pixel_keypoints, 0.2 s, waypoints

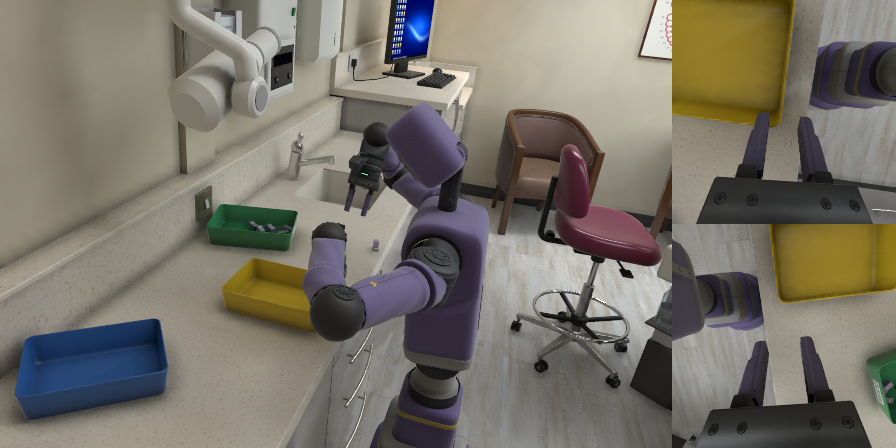R 47 -35 1264, -29 96 4, -94 -29 20, 30. L -20 143 1138, -4 65 76, 94 29 -20, 26. Camera 713, 8 -91 -41

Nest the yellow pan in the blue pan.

R534403500 L490557514
